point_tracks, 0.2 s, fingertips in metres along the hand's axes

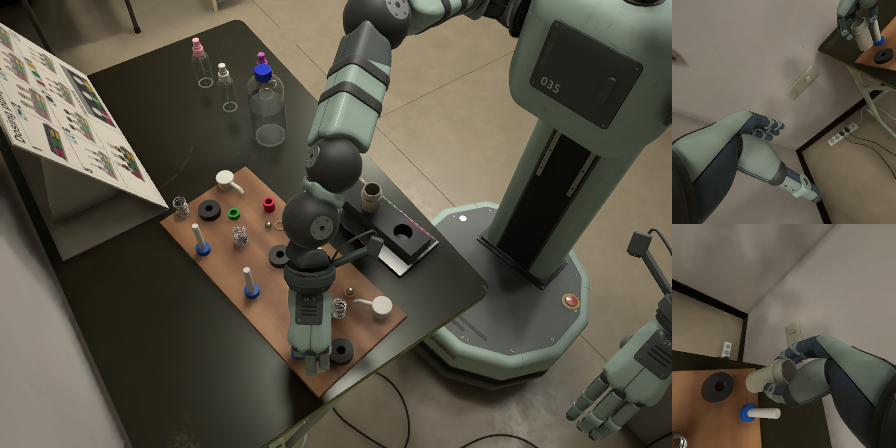R -25 173 757, -2 56 83, -3 83 -56, 25, tips 13 21 104, 20 58 105, 5 59 105, -9 33 51. L 302 185 619, -1 56 83, 73 -57 39, 81, tips 13 10 103, 18 -89 104, 3 -89 105, -11 -90 102. Base. Camera 827, 1 -56 -83
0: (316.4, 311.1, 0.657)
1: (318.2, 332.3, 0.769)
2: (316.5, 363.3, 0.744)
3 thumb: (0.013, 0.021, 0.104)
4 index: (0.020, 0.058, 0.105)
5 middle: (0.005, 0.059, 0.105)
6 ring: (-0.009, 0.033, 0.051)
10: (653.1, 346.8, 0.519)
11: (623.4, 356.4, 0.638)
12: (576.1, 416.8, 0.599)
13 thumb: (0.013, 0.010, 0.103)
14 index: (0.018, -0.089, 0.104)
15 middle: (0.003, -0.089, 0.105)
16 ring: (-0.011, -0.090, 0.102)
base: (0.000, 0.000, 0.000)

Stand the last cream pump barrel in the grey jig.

0: (332.0, 280.5, 0.661)
1: (331.3, 310.5, 0.769)
2: (330.5, 330.8, 0.752)
3 thumb: (0.014, 0.031, 0.102)
4 index: (0.020, 0.053, 0.104)
5 middle: (0.005, 0.054, 0.104)
6 ring: (-0.009, 0.034, 0.049)
10: (653.2, 346.1, 0.519)
11: (623.4, 356.0, 0.638)
12: (576.2, 416.3, 0.599)
